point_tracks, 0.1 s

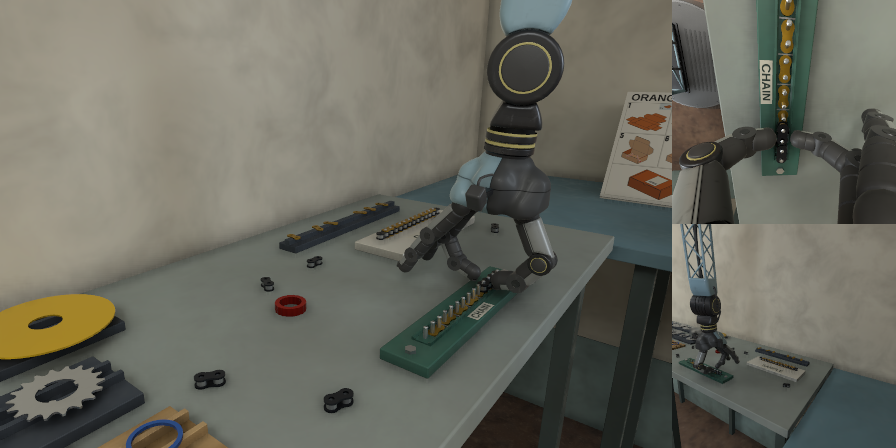R 203 77 664, -6 94 34, -77 -26 58, 16, tips 0 -22 158, 30 107 171, 0 18 160, -30 106 170. Camera 1159, 0 -95 -30
0: (499.1, 195.3, 0.624)
1: (496.6, 284.1, 0.654)
2: (471.2, 275.4, 0.675)
3: (0.000, -0.022, 0.158)
4: (0.030, 0.107, 0.171)
5: (0.000, 0.018, 0.160)
6: (-0.030, 0.106, 0.170)

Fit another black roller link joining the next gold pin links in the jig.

0: (499.6, 182.7, 0.615)
1: (499.3, 273.9, 0.644)
2: (469.6, 264.1, 0.669)
3: (0.000, -0.024, 0.158)
4: (0.030, 0.122, 0.160)
5: (0.000, 0.021, 0.160)
6: (-0.030, 0.122, 0.159)
